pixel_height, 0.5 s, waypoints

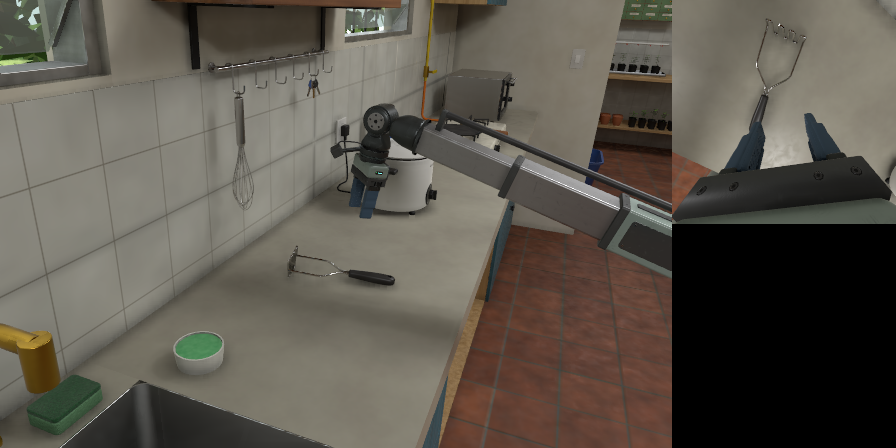R 73 452 1198, -17 99 2, -36 -8 93, 56. Camera 627, 1 38 92, 100 -3 0

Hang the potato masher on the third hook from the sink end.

R358238109494555462500
